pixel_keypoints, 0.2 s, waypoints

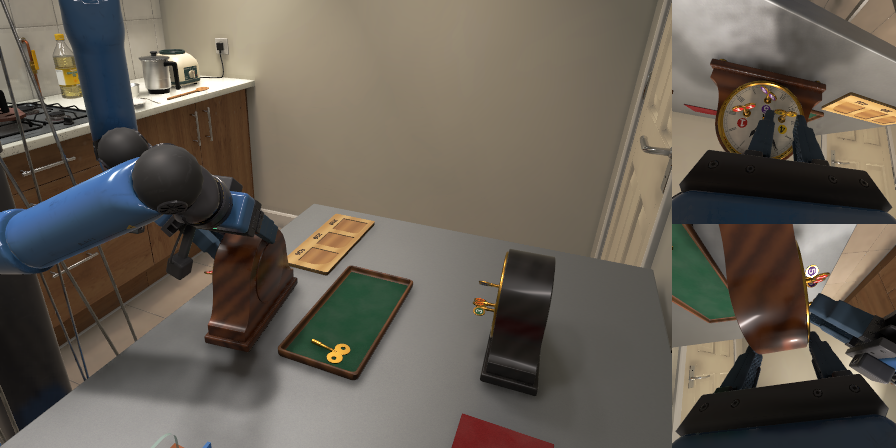R -136 9 752, 23 26 94, -95 -13 27, 65. L -186 39 815, 70 70 14, 25 -43 87, 28. Base. Camera 493, 0 -90 -44

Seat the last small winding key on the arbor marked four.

R376474501435515503389503500 L338459499396527494386543504 B500500500
